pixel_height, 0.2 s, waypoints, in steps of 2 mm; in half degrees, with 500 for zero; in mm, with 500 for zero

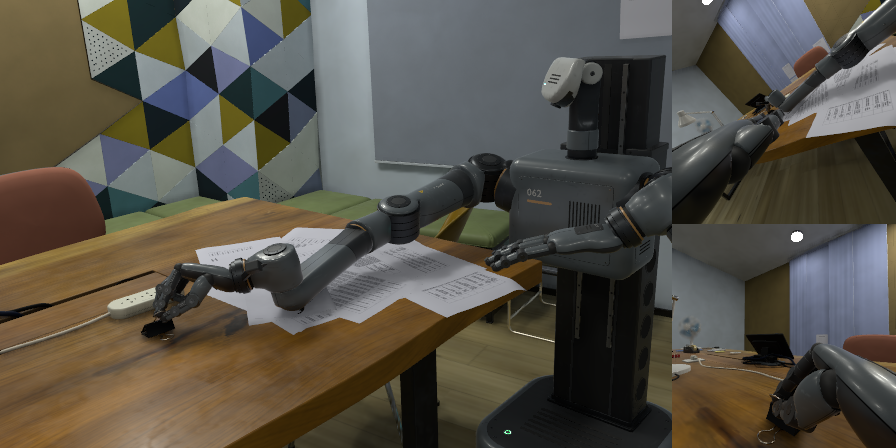R -337 454 1041, -66 60 -45, -75 -50 44, 0, tips 17 38 123, 24 49 124, 6 54 124, -13 40 63. L 320 419 960, -30 95 9, 92 31 -22, 28, tips 57 -103 74, 33 -142 97, 6 -153 101, -22 -144 96. Camera 1258, -2 29 96, 100 7 0

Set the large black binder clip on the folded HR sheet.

R163307405500500500501t501509497i500495498m500497499r500500497 L549287419500500500499t501500500i500500500m500500500
